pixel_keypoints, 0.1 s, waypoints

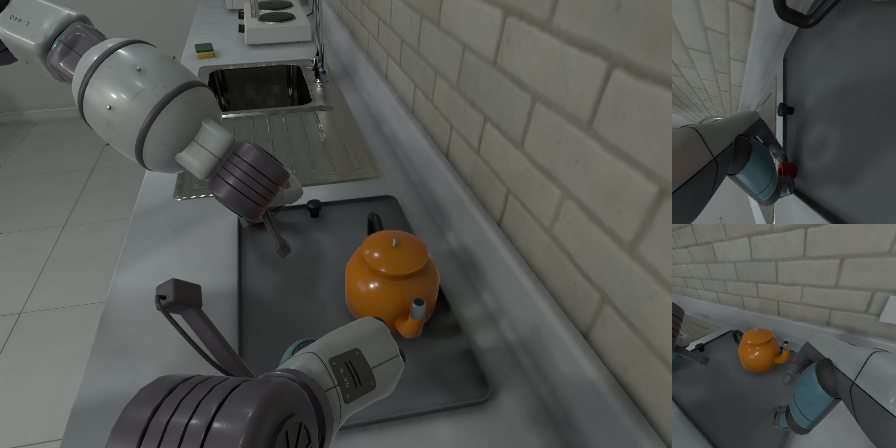R -11 155 468, -21 38 90, 91 -27 33, 23, tips 21 28 153, 22 88 154, 9 54 93. L -149 -18 818, -53 35 77, -60 49 -63, 9, tips 21 -37 153, 24 -79 154, 9 -54 80. Camera 520, -1 -79 -62

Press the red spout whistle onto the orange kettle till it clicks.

R517694501473724501505703499t500500500i500499500m500500500 L448438492416482496423475490t502480494i503519493m500498498
